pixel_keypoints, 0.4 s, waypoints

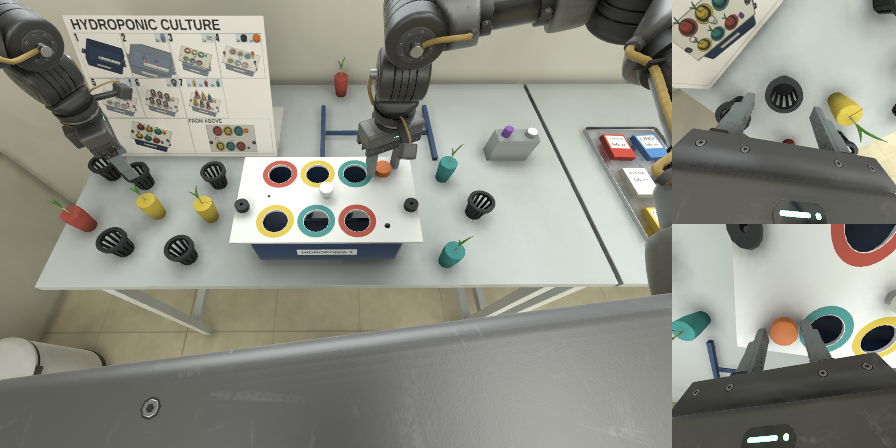R 99 -121 627, 0 49 87, -92 35 -19, 45. L -469 -139 663, -1 49 87, 58 71 -40, 75. Base. Camera 1446, 0 -49 -87

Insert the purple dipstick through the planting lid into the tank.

R558335473563398478532413477 L250341501 B500500500
